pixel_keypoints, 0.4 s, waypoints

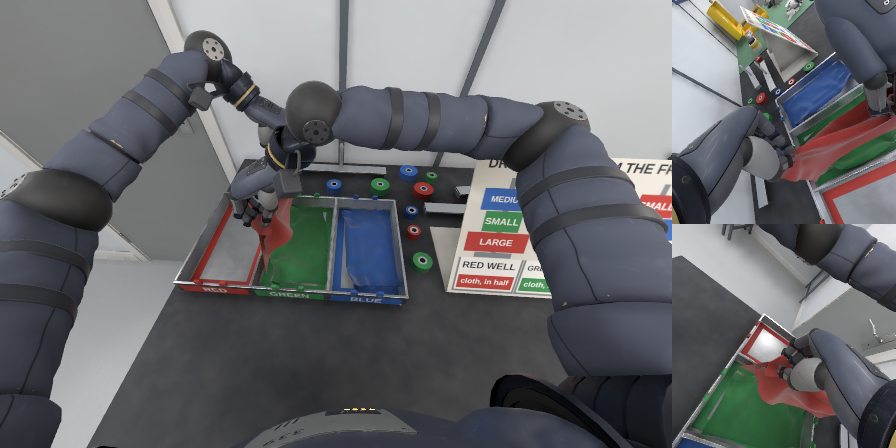R -131 -3 432, 0 64 77, -100 -5 4, 0, tips 16 50 122, 21 65 124, 4 58 127, -13 56 121, -28 59 109. L -114 -141 532, 0 64 77, -100 -6 4, 0, tips 15 -32 122, 18 -41 122, 5 -43 124, -13 -47 121, -28 -49 110. Base. Head -8 50. Camera 505, 0 -64 -77

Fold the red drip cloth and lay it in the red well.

R415430551t501512494i500497499m500490496r500501501l500500500 L442334518447412515456412515t502490497i501505497m499502498r500500500l500499500 B500500500
